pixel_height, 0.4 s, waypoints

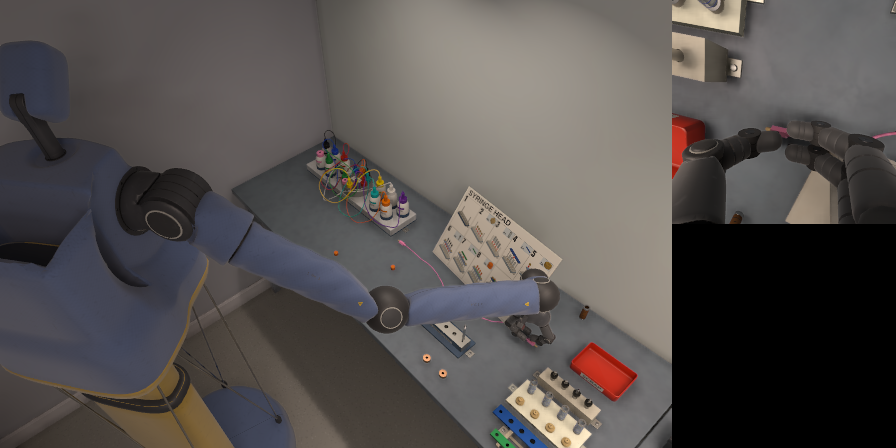R 478 1370 808, 10 99 -9, -70 13 70, 4, tips 0 -14 159, 15 12 160, -15 12 160. Base. Camera 1402, -7 70 71, 99 10 0

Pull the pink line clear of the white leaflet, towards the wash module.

R529337031500500500501t500500500i500500500m500500500 B500500500
